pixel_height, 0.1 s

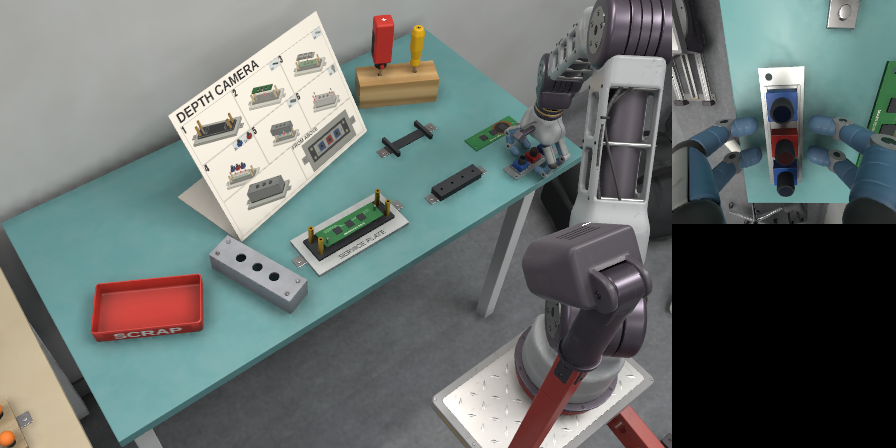R 445 1144 1082, 0 100 1, -62 -1 79, 49, tips 18 -33 131, 18 33 131, -18 32 131, -18 -32 131. Camera 1150, 0 79 62, 100 0 0

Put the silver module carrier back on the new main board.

R530161000500500500501i500499500m500500500r500500500
